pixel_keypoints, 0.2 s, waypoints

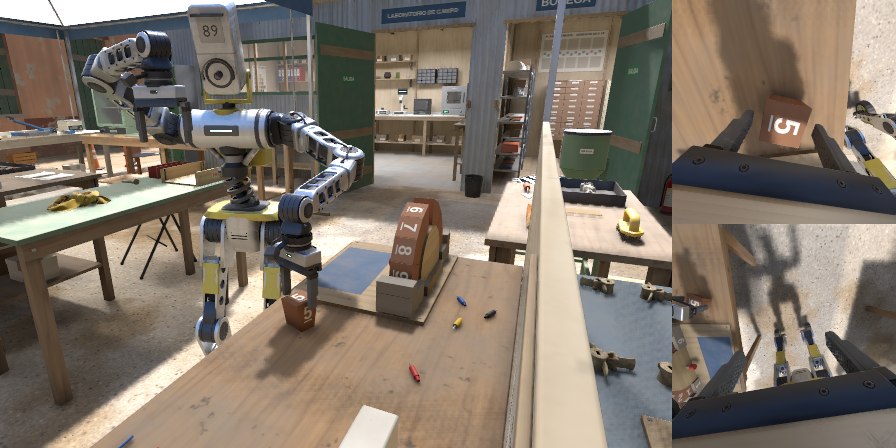R -416 -211 1029, 1 96 30, -98 -5 19, 110. L -85 166 970, 1 95 30, -69 -21 69, 82. Base. Camera 507, -1 -96 -30

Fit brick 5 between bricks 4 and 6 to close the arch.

R324293500 L461550509450611508477634509 B500500500
